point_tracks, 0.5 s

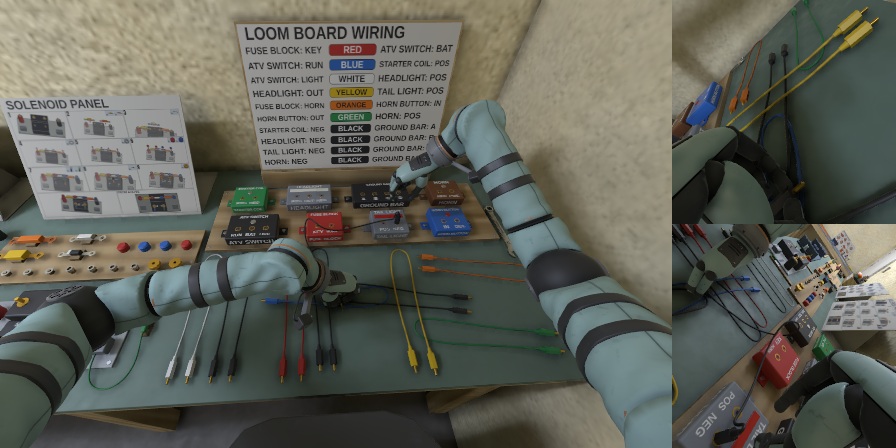R 153 -61 614, -1 58 81, -100 4 -4, 13, tips 13 22 104, 13 57 105, 5 37 62. L 13 167 581, 0 67 74, -93 28 -25, 3, tips 15 -25 90, 16 -44 92, 5 -36 61. Base. Head -3 43. Camera 544, 0 -67 -74
0: (415.2, 155.0, 0.517)
1: (409.0, 196.2, 0.615)
2: (394.8, 196.7, 0.614)
3: (0.013, 0.022, 0.104)
4: (0.013, 0.057, 0.105)
5: (0.005, 0.037, 0.062)
10: (342.3, 270.8, 0.492)
11: (336.1, 302.4, 0.578)
12: (345.8, 298.7, 0.584)
13: (0.015, -0.025, 0.090)
14: (0.016, -0.044, 0.092)
15: (0.005, -0.036, 0.061)
base: (0.000, 0.000, 0.000)
head: (-0.052, 0.748)

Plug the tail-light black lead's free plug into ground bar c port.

0: (415.2, 155.0, 0.517)
1: (409.0, 196.2, 0.615)
2: (394.9, 196.7, 0.614)
3: (0.013, 0.021, 0.104)
4: (0.012, 0.057, 0.105)
10: (342.7, 266.7, 0.482)
11: (336.9, 299.3, 0.568)
12: (345.7, 295.9, 0.574)
13: (0.016, -0.034, 0.086)
14: (0.018, -0.036, 0.087)
15: (0.005, -0.036, 0.057)
